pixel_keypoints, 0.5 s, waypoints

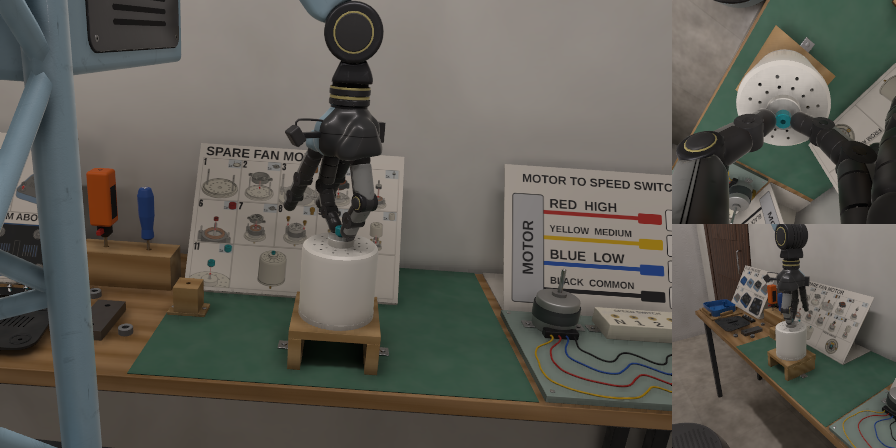R 8 -4 896, -6 95 30, -54 -29 79, 14, tips 0 -21 176, 30 111 168, 0 17 178, -30 108 170. Base. Camera 1285, 6 -95 -32

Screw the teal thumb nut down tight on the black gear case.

R510380500506497505503492496t500503499i500502499m500496499r500506495 B500500500
